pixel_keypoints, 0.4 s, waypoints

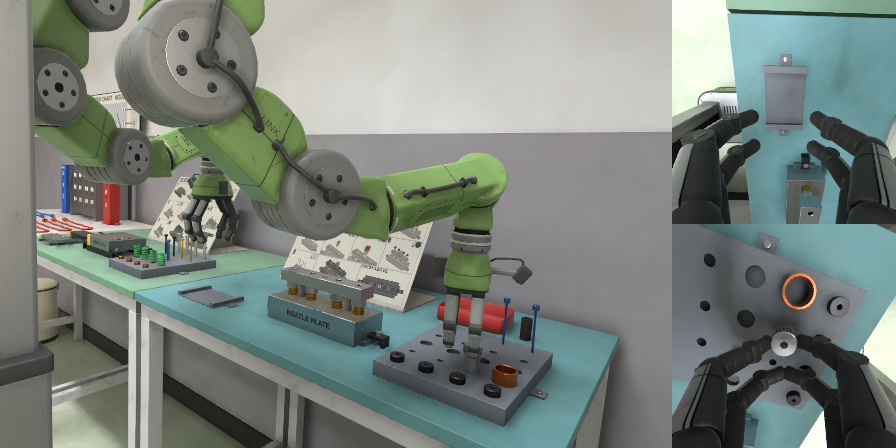R 199 189 693, -6 99 12, -32 9 -94, 21, tips 18 -18 146, 18 19 146, -18 5 141, -18 -5 141. L -301 28 1054, -6 99 12, 63 -5 78, 54, tips 18 35 147, 18 -35 147, -18 -35 147, -18 35 146. Base. Camera 299, 6 -99 -12

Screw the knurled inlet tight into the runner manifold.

R629539500623645490623653510t500524489i500467483m500483491r500517491 L377442500389514503361518497t500500500i500500500m500500500r500500500
